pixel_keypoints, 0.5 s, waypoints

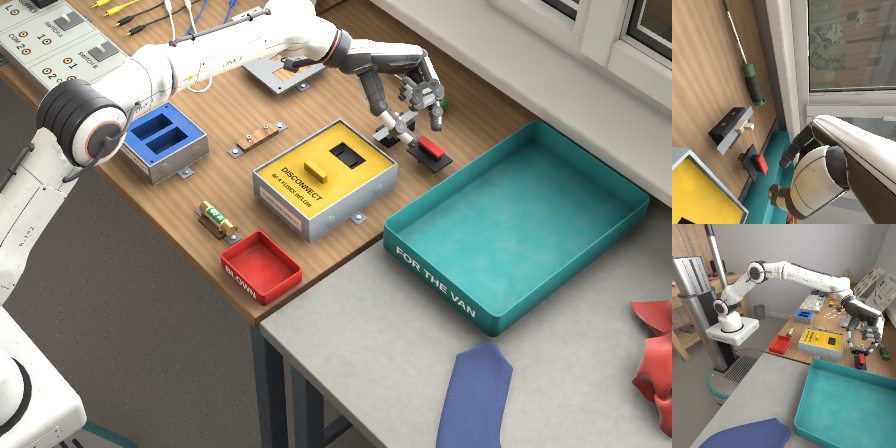R 148 -164 1864, 48 87 12, 79 -49 36, 17, tips 22 39 176, 22 94 178, 8 62 105, -14 58 94, -30 55 85. Base. Camera 1394, 0 -66 -75

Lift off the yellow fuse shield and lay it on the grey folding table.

R488282481518380485530369483t500510499i500490499m500500501r500499500l500501500 B500500500
